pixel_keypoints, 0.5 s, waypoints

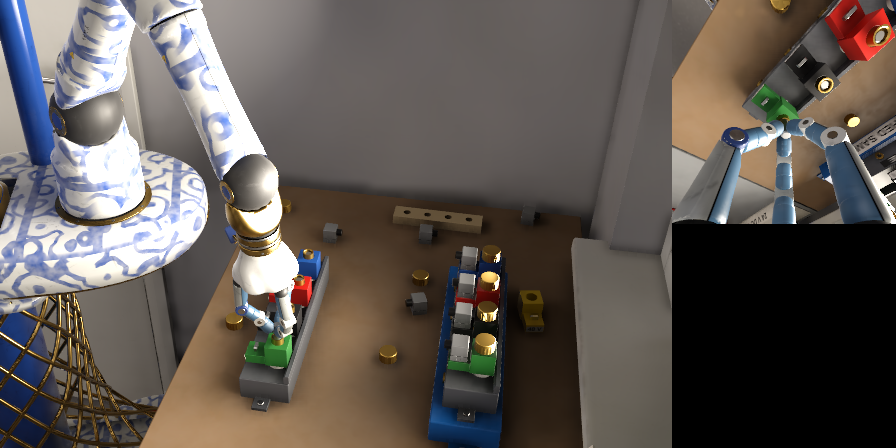R -89 145 1217, 9 80 60, 99 -11 0, 7, tips 0 -9 146, 10 6 146, -11 6 146. Base. Camera 1758, 0 -82 -58

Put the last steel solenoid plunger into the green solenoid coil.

R427559504433654504446651504t500506497i492496495m509496496 B500500500
